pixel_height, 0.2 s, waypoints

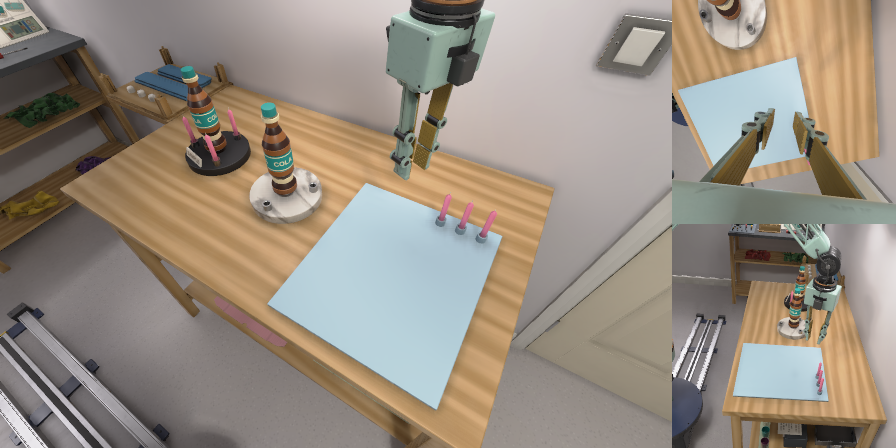R 132 390 481, -2 100 -1, 81 2 58, 39. Camera 567, -2 76 64, 100 3 0

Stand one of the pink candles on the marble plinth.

R436169159500492498500
